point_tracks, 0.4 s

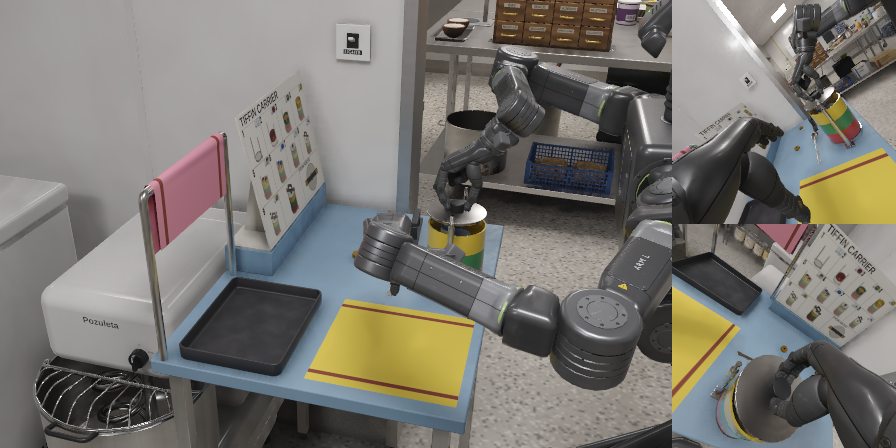R 248 -42 1477, 0 91 41, -94 -14 31, 23, tips 15 26 124, 24 64 125, 6 64 125, -10 43 56, -22 42 51. L 105 59 1242, 6 55 84, -10 84 -54, 96, tips 15 12 123, 21 -106 124, 4 -106 125, -13 -107 122, -28 -104 102. Base. Camera 1642, 0 -89 -45
0: (460.7, 146.5, 1.428)
1: (466.6, 203.8, 1.471)
2: (445.9, 201.0, 1.484)
3: (0.015, 0.026, 0.124)
4: (0.024, 0.064, 0.125)
5: (0.006, 0.064, 0.125)
6: (-0.010, 0.043, 0.056)
7: (-0.022, 0.042, 0.051)
10: (396.6, 218.9, 1.142)
11: (393.7, 287.1, 1.211)
12: (397.6, 229.0, 1.273)
13: (0.015, 0.012, 0.123)
14: (0.021, -0.106, 0.124)
15: (0.004, -0.106, 0.125)
16: (-0.013, -0.107, 0.122)
17: (-0.028, -0.104, 0.102)
base: (0.000, 0.000, 0.000)

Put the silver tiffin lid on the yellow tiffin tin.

0: (461.8, 150.5, 1.431)
1: (464.2, 207.1, 1.476)
2: (450.6, 205.2, 1.485)
3: (0.016, 0.043, 0.120)
4: (0.022, 0.056, 0.123)
5: (0.006, 0.056, 0.122)
6: (-0.010, 0.042, 0.056)
7: (-0.021, 0.041, 0.052)
10: (396.6, 218.8, 1.142)
11: (393.7, 287.0, 1.211)
12: (397.6, 228.9, 1.273)
